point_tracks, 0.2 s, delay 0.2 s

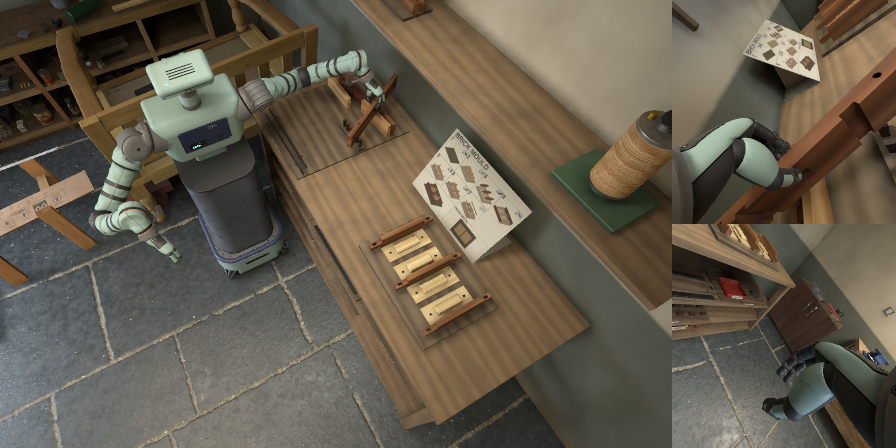R -559 109 1371, 0 50 87, 75 58 -33, 32, tips 13 17 104, 18 62 105, 3 62 105. L 165 -513 1699, 1 49 87, -88 -40 24, 15, tips 12 -24 105, 19 -51 106, 3 -52 105. Base. Camera 1388, 0 -50 -87
0: (160.0, 238.3, 1.267)
1: (168.7, 250.0, 1.380)
2: (177.9, 259.1, 1.362)
3: (0.013, 0.017, 0.104)
4: (0.018, 0.062, 0.105)
5: (0.003, 0.062, 0.105)
10: (375.8, 80.9, 1.594)
11: (369.9, 102.0, 1.703)
12: (377.3, 104.7, 1.695)
13: (0.012, -0.024, 0.105)
14: (0.019, -0.051, 0.106)
15: (0.003, -0.052, 0.105)
base: (0.000, 0.000, 0.000)

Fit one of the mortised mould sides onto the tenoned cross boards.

0: (159.8, 238.3, 1.267)
1: (168.6, 250.0, 1.380)
2: (177.8, 259.1, 1.362)
4: (0.019, 0.063, 0.105)
10: (369.1, 100.4, 1.539)
11: (365.6, 121.0, 1.647)
12: (368.4, 124.0, 1.639)
13: (0.015, -0.044, 0.099)
14: (0.017, -0.037, 0.101)
15: (0.003, -0.047, 0.103)
